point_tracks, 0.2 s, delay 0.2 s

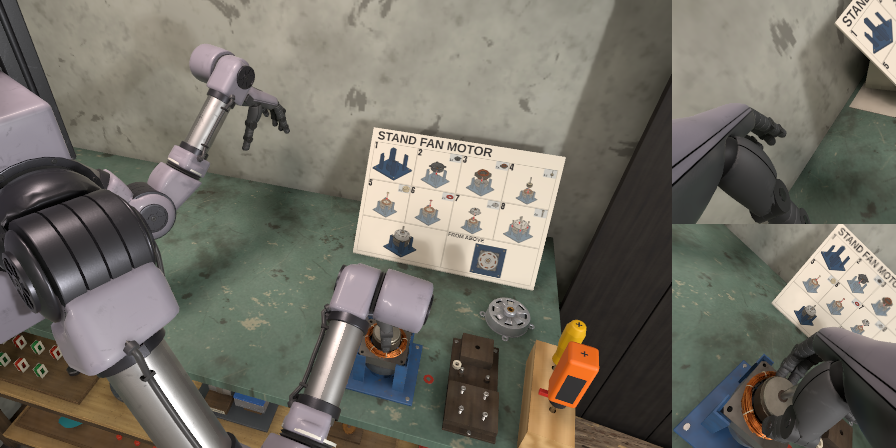R 91 192 867, -2 78 62, 15 -61 77, 43, tips 15 16 125, 23 74 125, 5 74 125, -12 43 55, -28 40 51. L -166 -206 1134, -2 77 64, -66 47 -58, 96, tips 15 12 123, 26 -105 124, 5 -106 125, -16 -106 122, -40 -102 103. Base. Camera 810, 2 -77 -64
0: (391.8, 283.2, 0.792)
1: (384.5, 344.5, 0.843)
2: (386.8, 316.8, 0.892)
3: (0.015, 0.016, 0.125)
4: (0.023, 0.074, 0.125)
5: (0.005, 0.074, 0.125)
6: (-0.012, 0.043, 0.055)
7: (-0.028, 0.040, 0.051)
10: (260.3, 86.7, 1.057)
11: (245.4, 144.5, 1.101)
12: (282.4, 126.3, 1.168)
13: (0.015, 0.012, 0.123)
14: (0.026, -0.105, 0.124)
15: (0.005, -0.106, 0.125)
16: (-0.016, -0.106, 0.122)
17: (-0.040, -0.102, 0.103)
base: (0.000, 0.000, 0.000)

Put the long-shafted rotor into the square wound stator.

0: (391.8, 283.2, 0.792)
1: (384.5, 344.6, 0.842)
2: (386.9, 316.7, 0.892)
3: (0.015, 0.015, 0.125)
4: (0.023, 0.075, 0.125)
5: (0.005, 0.075, 0.125)
7: (-0.027, 0.039, 0.051)
10: (260.3, 86.7, 1.057)
11: (245.4, 144.5, 1.101)
12: (282.4, 126.4, 1.168)
